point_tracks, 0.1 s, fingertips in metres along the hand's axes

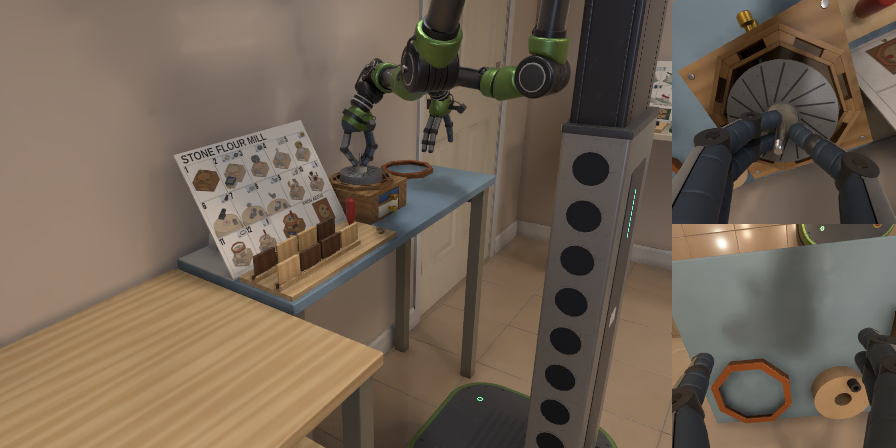R 323 -254 1706, 3 93 37, -62 31 -72, 126, tips 0 -75 145, 12 75 146, -12 74 146. L 66 -178 1538, 6 92 40, -92 20 -33, 6, tips 0 13 145, 12 -10 146, -12 -11 147. Base. Camera 1387, -3 -92 -38
0: (440.1, 102.9, 1.661)
1: (449.3, 137.1, 1.759)
2: (426.9, 146.7, 1.653)
3 thumb: (0.000, -0.075, 0.145)
4 index: (0.012, 0.075, 0.146)
5 middle: (-0.012, 0.074, 0.146)
10: (356.5, 117.2, 1.490)
11: (354.2, 160.4, 1.534)
12: (362.7, 158.8, 1.542)
13 thumb: (0.000, 0.013, 0.145)
14 index: (0.012, -0.010, 0.146)
15 middle: (-0.012, -0.011, 0.147)
base: (0.000, 0.000, 0.000)

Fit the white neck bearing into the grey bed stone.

0: (440.0, 103.0, 1.661)
1: (449.3, 137.2, 1.759)
2: (426.8, 146.8, 1.653)
4 index: (0.012, 0.074, 0.146)
10: (356.6, 121.9, 1.495)
11: (355.4, 164.5, 1.539)
12: (361.8, 163.3, 1.546)
13 thumb: (0.000, 0.007, 0.142)
14 index: (0.012, -0.005, 0.144)
15 middle: (-0.012, -0.006, 0.145)
